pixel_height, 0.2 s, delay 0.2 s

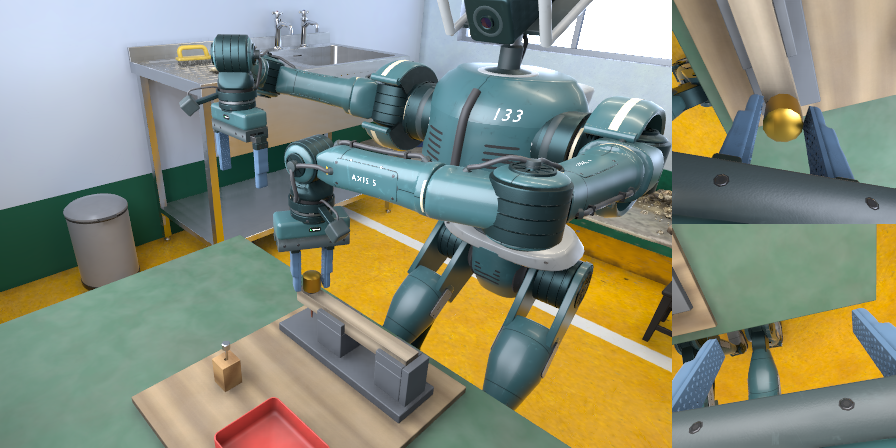R -167 331 846, 1 100 0, -68 1 73, 110. L -30 445 659, 0 100 0, -97 0 -26, 36. Base. Camera 563, 1 46 89, 100 -2 0

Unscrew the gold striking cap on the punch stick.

L311280119500604500500 B500500500
